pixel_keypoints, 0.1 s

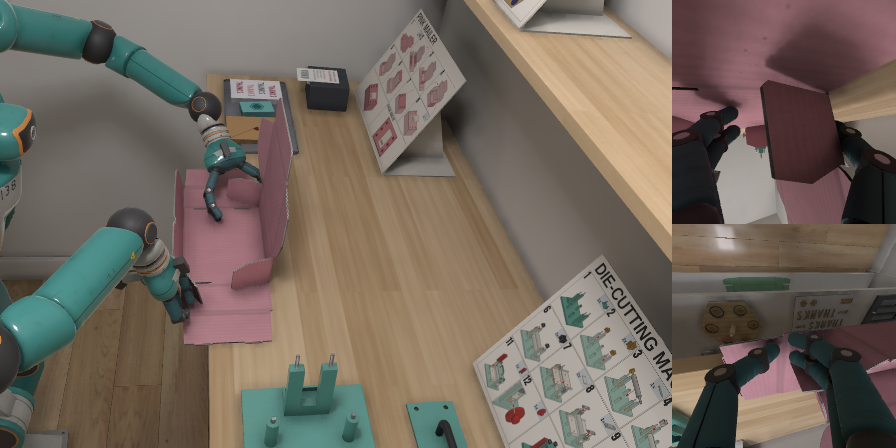R -270 145 1181, 15 57 81, -22 -78 59, 9, tips 0 -13 145, 12 13 146, -12 13 147. L -198 -40 1418, 38 91 -18, 89 -30 34, 99, tips 0 59 145, 12 -58 146, -12 -58 147. Base. Camera 1723, 13 -78 -62

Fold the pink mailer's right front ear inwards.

R348556509363620510362594511t500499500i500500500m500500499 L386402504430464504381489507t500499500i500501502m500500500 B500500500
